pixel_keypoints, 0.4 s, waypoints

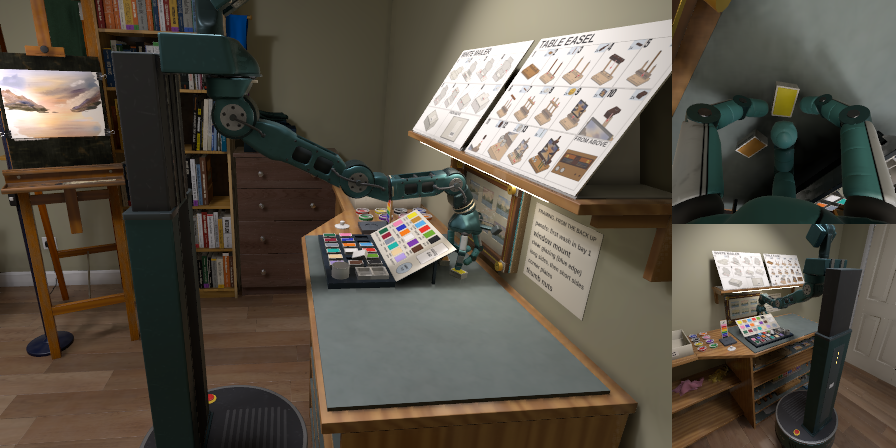R 353 111 1224, -13 97 22, -95 -5 -32, 37, tips 0 -29 145, 26 15 152, 19 -11 99. Base. Camera 1361, 3 -95 -32

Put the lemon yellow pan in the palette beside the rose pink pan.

R627508503627567506608566503t500499500i500500500m500500500 B500500500
